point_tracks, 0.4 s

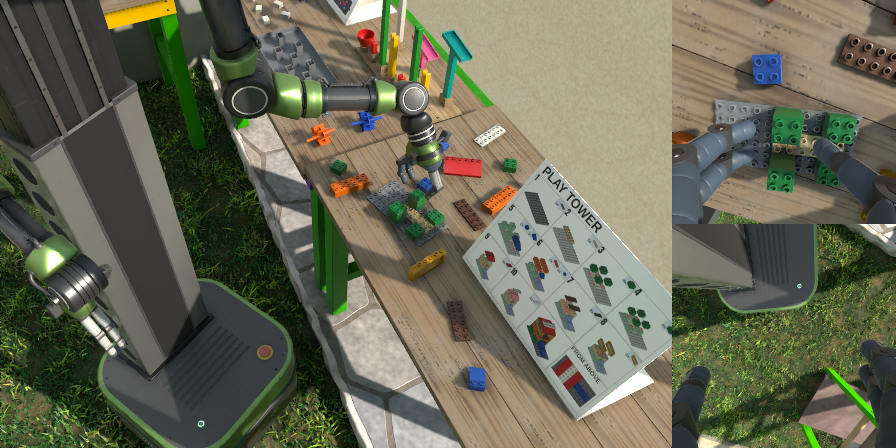R -485 202 1236, 0 62 79, 80 47 -37, 126, tips 0 -75 146, 12 74 147, -12 74 147. L 195 -92 1476, -1 59 81, 63 63 -45, 50, tips 0 34 145, 12 -33 147, -12 -33 146. Base. Camera 1942, 0 -62 -79
0: (69.6, 293.2, 1.142)
1: (66.1, 306.1, 1.263)
2: (114.7, 345.2, 1.209)
3: (0.000, -0.075, 0.146)
4: (0.012, 0.074, 0.147)
5: (-0.012, 0.074, 0.147)
10: (423.6, 149.5, 1.379)
11: (427.7, 193.1, 1.461)
12: (407.2, 175.2, 1.492)
13: (0.000, 0.034, 0.145)
14: (0.012, -0.033, 0.147)
15: (-0.012, -0.033, 0.146)
base: (0.000, 0.000, 0.000)

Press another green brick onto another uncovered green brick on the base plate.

0: (69.4, 293.2, 1.142)
1: (66.0, 306.2, 1.263)
2: (114.6, 345.2, 1.209)
10: (388.5, 131.9, 1.406)
11: (401.7, 179.4, 1.479)
12: (368.9, 156.1, 1.524)
13: (0.000, 0.052, 0.145)
14: (0.012, -0.050, 0.146)
15: (-0.012, -0.050, 0.146)
